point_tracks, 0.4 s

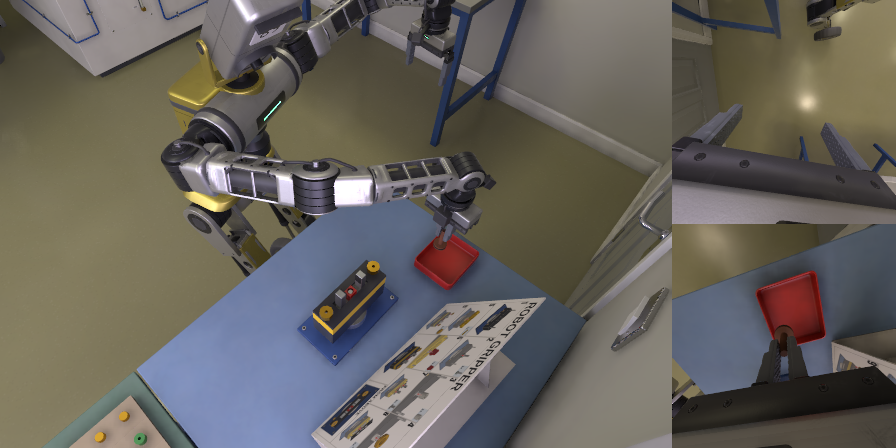R 249 21 1025, 0 59 81, 68 60 -43, 11. L 242 -415 1198, 0 58 81, -65 -62 44, 110. Base. Camera 965, 0 -58 -81
0: (454.3, 199.5, 0.928)
1: (437.8, 228.1, 1.032)
2: (448.3, 236.2, 1.019)
10: (432.9, 27.4, 1.101)
11: (407.5, 58.1, 1.227)
12: (442.9, 80.8, 1.170)
base: (0.000, 0.000, 0.000)

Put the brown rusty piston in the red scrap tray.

0: (452.6, 205.1, 0.941)
1: (437.3, 233.4, 1.044)
2: (446.0, 240.2, 1.033)
10: (432.9, 27.4, 1.101)
11: (407.4, 58.1, 1.227)
12: (442.9, 80.7, 1.170)
